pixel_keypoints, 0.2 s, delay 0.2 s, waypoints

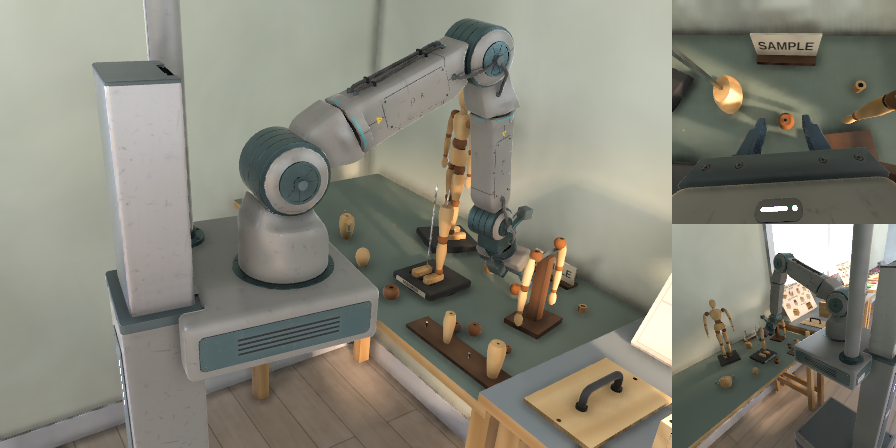R 403 119 1366, 43 57 70, 65 34 -68, 51. Base. Camera 703, 4 -91 -41

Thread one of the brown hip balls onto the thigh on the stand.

R666547513 B500500500
